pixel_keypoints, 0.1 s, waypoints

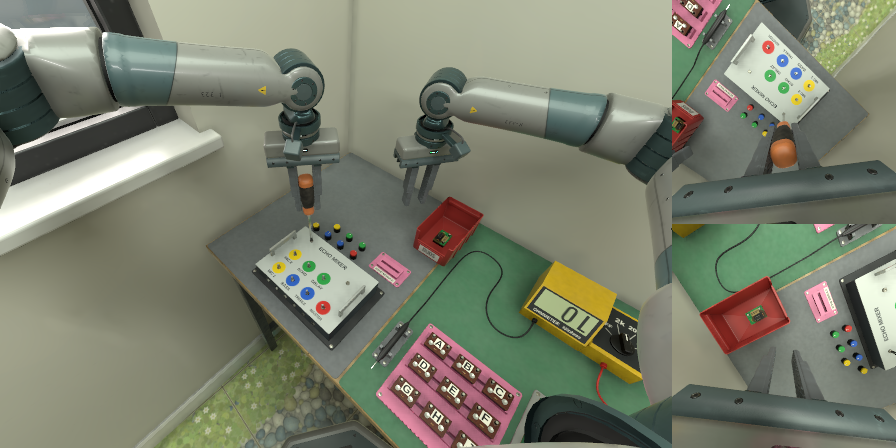R 190 -63 726, 0 65 76, -98 15 -13, 30. L -60 -45 640, 0 65 76, -99 9 -8, 29. Base. Head -12 49. Camera 630, 0 -66 -75

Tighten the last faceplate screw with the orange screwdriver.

R588400502586458501567462502 L467403509468469513476472501 B500500500 E500500
